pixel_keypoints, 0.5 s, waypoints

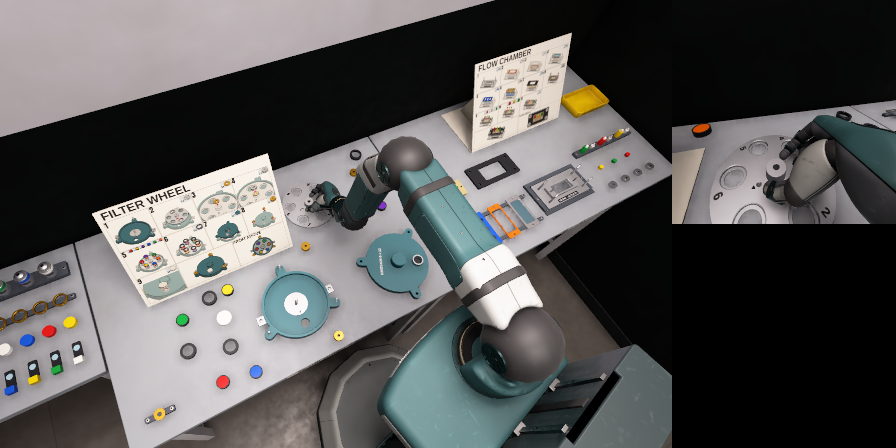R -78 -70 1252, -65 26 71, 18 -86 48, 22, tips 15 21 124, 15 73 125, 6 43 74. Base. Camera 1943, 9 -47 -88

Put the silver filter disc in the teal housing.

R499447501473473502475460499t500506500i500492500m500500499 B500500501
